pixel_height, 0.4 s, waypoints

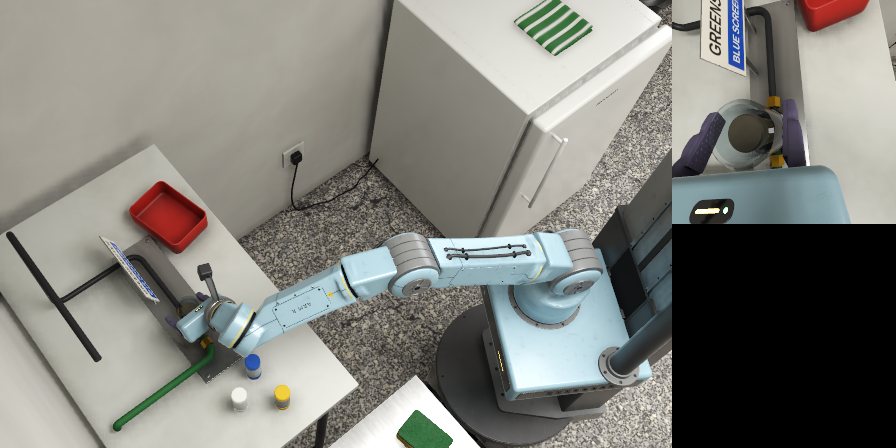R -207 1474 636, -54 61 58, 73 0 68, 67. Base. Camera 1583, 4 87 49, 100 -5 0

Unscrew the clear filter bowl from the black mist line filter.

R199302106500520499461 B500500500
